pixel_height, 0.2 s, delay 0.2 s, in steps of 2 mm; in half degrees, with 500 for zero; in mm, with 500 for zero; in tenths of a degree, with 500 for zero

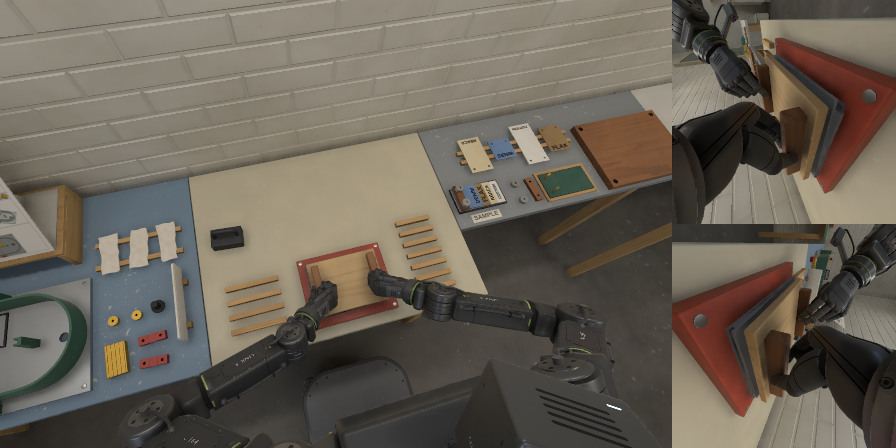R 157 944 273, -21 61 77, -97 0 -26, 5, tips 13 28 104, 13 53 105, 6 38 53, -8 36 47, -18 35 43. L 4 944 232, -21 61 76, -96 0 -26, 14, tips 13 -25 104, 17 -51 105, 5 -51 105, -9 -36 47, -18 -35 42. Base. Camera 1830, 4 91 41, 100 -5 0

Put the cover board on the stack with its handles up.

R375273439500500500495t504530484i506469483m500500500r500499501l500500500 L319287440500500500486t501469484i500516493m500514493r500500500l500500500 B500500500
